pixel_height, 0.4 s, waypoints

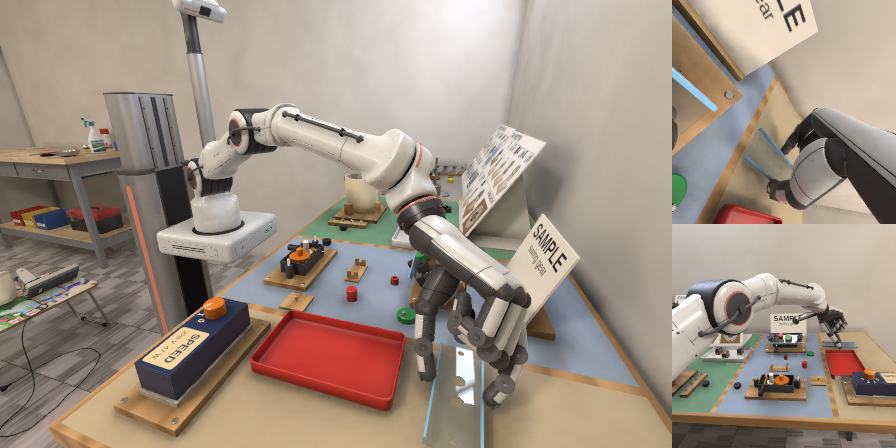R 144 309 289, -26 87 -43, 86 0 -51, 32, tips 21 29 177, 21 104 178, 9 62 92, -14 59 82, -31 59 74. Base. Camera 340, -1 34 94, 100 3 0

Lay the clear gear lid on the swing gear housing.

R422329072506502506485t500508499i500492499m500501497r499502498l500500499 B500500500
